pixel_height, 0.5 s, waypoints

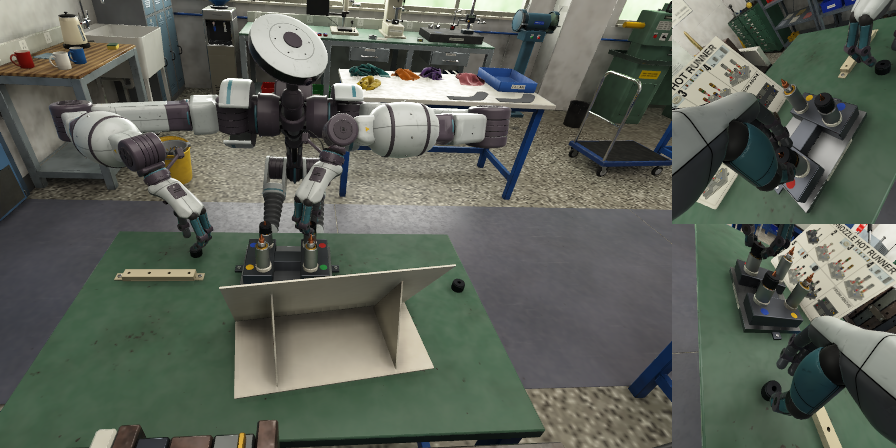R -349 652 813, 0 100 0, 81 0 -59, 39, tips 21 29 153, 34 88 155, 9 88 154. L -31 593 820, 2 100 0, 42 -1 91, 23, tips 22 -37 153, 33 -80 154, 9 -81 154. Base. Camera 717, 4 58 81, 100 -6 0

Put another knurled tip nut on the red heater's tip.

R192236065500500500501t500500500i500500500m500500500 L310223123501588502485t501486497i499507498m500506498 B500500500
